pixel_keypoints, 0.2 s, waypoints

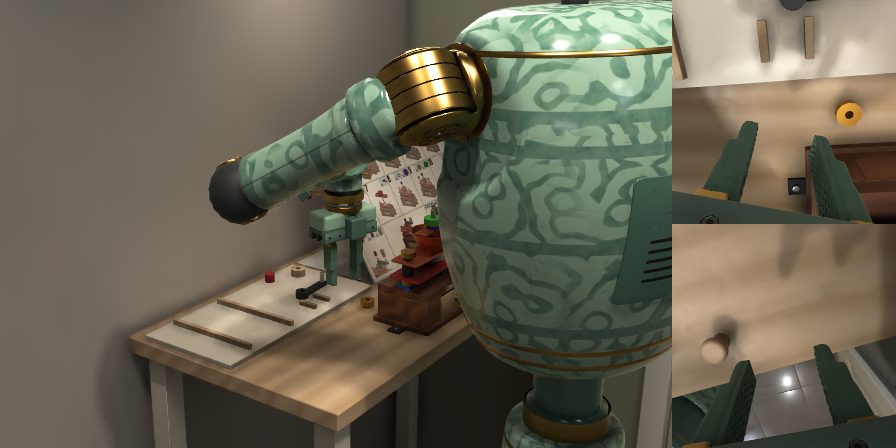R 384 -32 1908, 0 94 33, 65 -25 72, 46. L 13 87 1652, 1 95 32, 80 -20 57, 40. Base. Camera 697, 0 -95 -32

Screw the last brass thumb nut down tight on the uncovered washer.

R693388500 L519485518530575520507589517 B500500500
